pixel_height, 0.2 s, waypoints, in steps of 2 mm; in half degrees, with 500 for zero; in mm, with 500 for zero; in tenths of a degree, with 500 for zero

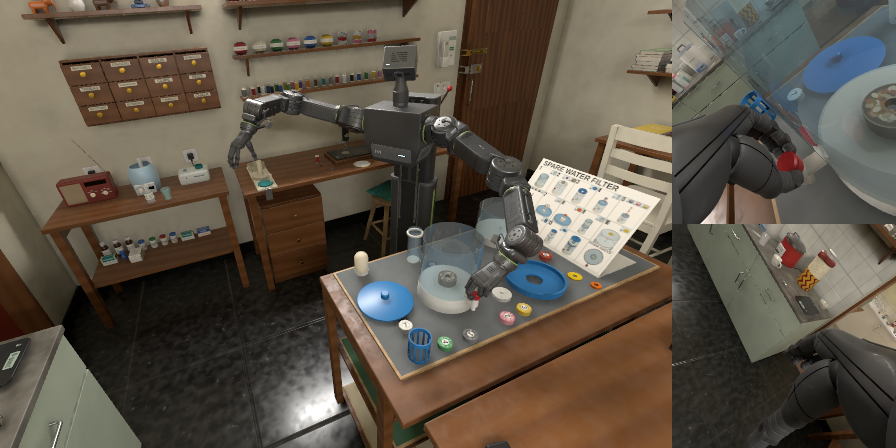R -379 437 1226, -1 100 -1, -62 -1 -78, 81, tips 13 -10 103, 18 89 104, 3 90 105, -11 90 102, -24 88 86. L 361 703 728, -7 99 8, 92 3 39, 17, tips 13 -24 104, 20 -52 105, 5 -54 105, -9 -36 47, -18 -35 43. Base. Camera 1570, -3 52 86, 100 7 0

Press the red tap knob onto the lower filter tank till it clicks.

R245161566501500499500 L474293433501500500485t502475490i498511496m499513494r500500501l501501501 B500500500
